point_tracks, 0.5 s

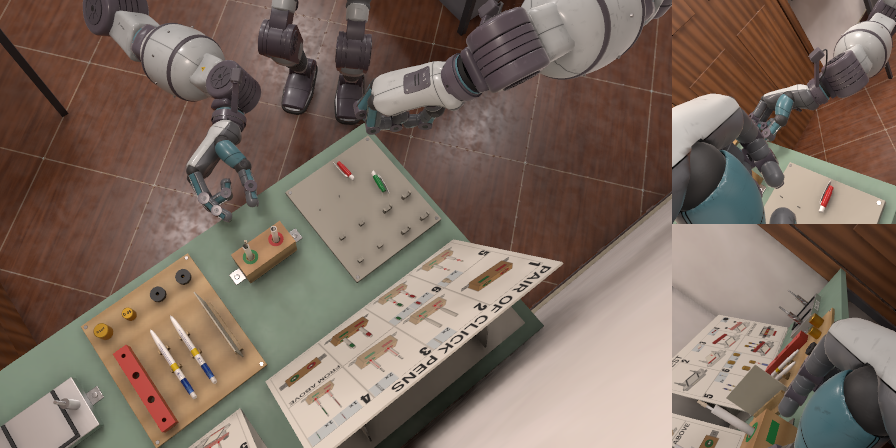R -177 -33 1061, 54 81 -23, -84 50 -19, 17, tips 21 32 154, 23 84 155, 9 54 93. L 95 -158 965, -3 36 93, 100 0 3, 10, tips 24 -36 133, 26 -80 136, 9 -54 93. Base. Camera 1838, 0 -34 -94
0: (203.5, 151.8, 1.089)
1: (245.1, 199.3, 1.064)
2: (227.0, 209.6, 1.057)
3: (0.021, 0.032, 0.154)
4: (0.023, 0.084, 0.155)
5: (0.009, 0.054, 0.093)
10: (403.7, 82.3, 0.853)
11: (402.8, 125.5, 0.965)
12: (384.3, 125.5, 0.964)
13: (0.024, -0.036, 0.133)
14: (0.026, -0.080, 0.136)
15: (0.009, -0.054, 0.093)
base: (0.000, 0.000, 0.000)

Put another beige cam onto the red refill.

0: (203.6, 151.8, 1.089)
1: (245.1, 199.3, 1.064)
2: (227.0, 209.6, 1.057)
3: (0.022, 0.032, 0.154)
4: (0.022, 0.084, 0.155)
5: (0.009, 0.055, 0.093)
10: (458.9, 42.5, 0.896)
11: (453.5, 88.3, 1.008)
12: (435.6, 86.1, 1.009)
14: (0.025, -0.080, 0.135)
